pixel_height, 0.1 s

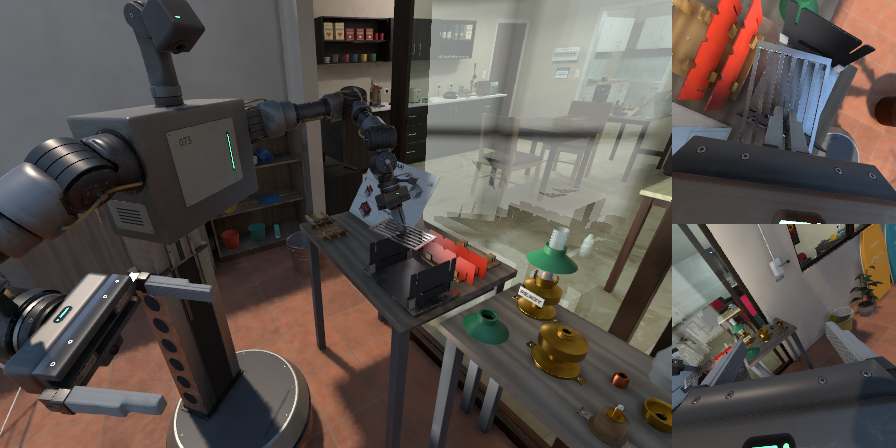R -171 243 229, 98 17 -2, -6 21 -98, 110. L 192 463 882, 28 91 -32, -76 0 -66, 6. Base. Camera 634, -2 45 89, 100 4 0

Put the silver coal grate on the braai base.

R178340391 L407232169500516500494 B500500500
